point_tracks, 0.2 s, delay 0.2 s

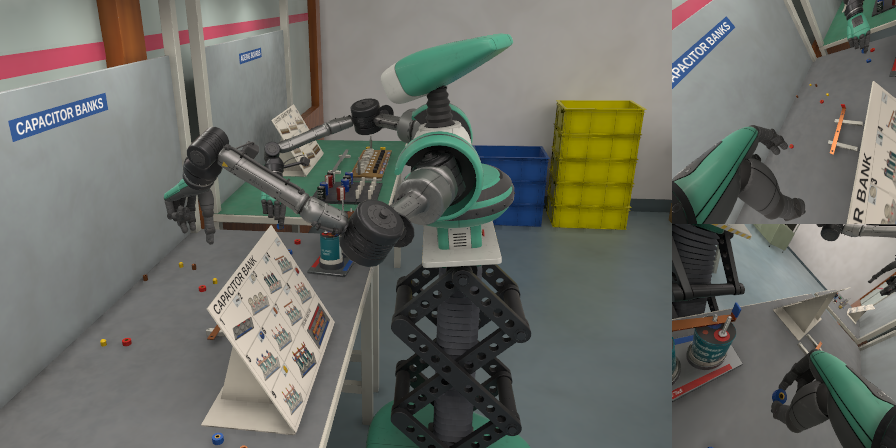R -168 -2 1823, 0 94 35, 14 35 -93, 8, tips 15 30 124, 15 62 125, 7 45 62, -10 43 56, -22 42 51. L -279 15 1218, 3 93 36, 65 26 -71, 73, tips 15 -3 125, 24 -91 126, 6 -91 126, -10 -40 66, -21 -39 59. Base. Camera 784, -3 -93 -36
0: (278.3, 184.7, 1.781)
1: (279.5, 220.9, 1.836)
2: (280.0, 224.1, 1.810)
3: (0.015, 0.030, 0.124)
4: (0.015, 0.062, 0.125)
5: (0.007, 0.045, 0.062)
6: (-0.010, 0.043, 0.056)
7: (-0.022, 0.042, 0.051)
10: (191.2, 173.5, 1.174)
11: (209.3, 236.5, 1.185)
12: (186.9, 224.3, 1.251)
13: (0.015, -0.003, 0.125)
14: (0.024, -0.091, 0.126)
15: (0.006, -0.091, 0.126)
16: (-0.010, -0.040, 0.066)
17: (-0.021, -0.039, 0.059)
base: (0.000, 0.000, 0.000)

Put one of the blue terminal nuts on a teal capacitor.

0: (305.7, 166.9, 1.787)
1: (306.3, 203.9, 1.839)
2: (307.9, 205.9, 1.821)
3: (0.016, 0.040, 0.121)
4: (0.017, 0.052, 0.122)
10: (191.4, 173.5, 1.174)
11: (209.5, 236.5, 1.185)
12: (187.1, 224.3, 1.251)
17: (-0.022, -0.039, 0.058)
